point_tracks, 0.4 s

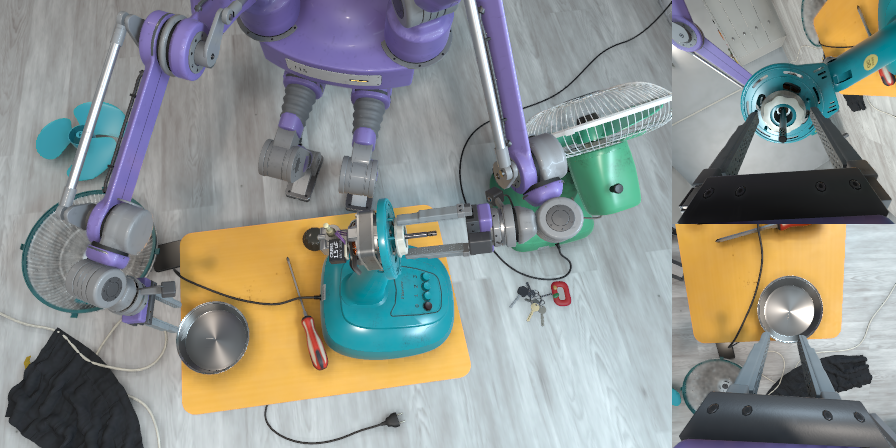R -333 190 1069, 26 39 89, 1 92 -40, 40. L 123 22 889, -96 12 25, 26 67 69, 76. Camera 1548, 0 -40 -92
0: (137.9, 300.5, 0.963)
1: (174.3, 301.0, 1.081)
2: (170.9, 330.0, 1.057)
10: (479.7, 228.0, 0.859)
11: (411.7, 254.0, 0.922)
12: (402.5, 216.9, 0.855)

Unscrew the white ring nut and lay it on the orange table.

0: (138.0, 300.5, 0.963)
1: (174.3, 301.1, 1.081)
2: (170.9, 330.0, 1.057)
10: (479.6, 227.6, 0.859)
11: (410.4, 264.1, 0.883)
12: (404.1, 208.2, 0.894)
